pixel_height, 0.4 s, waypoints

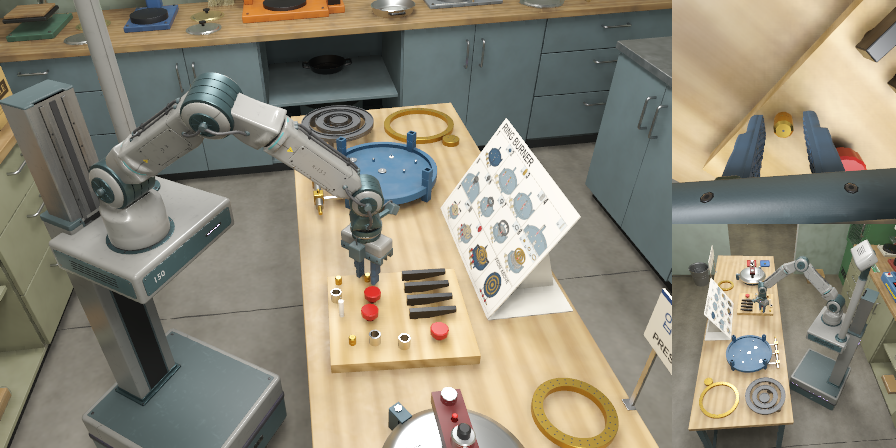R 30 878 958, 1 100 0, 77 0 -64, 31. Base. Camera 922, -3 60 80, 100 5 0

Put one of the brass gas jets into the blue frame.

R367275040500500500500 B500500500
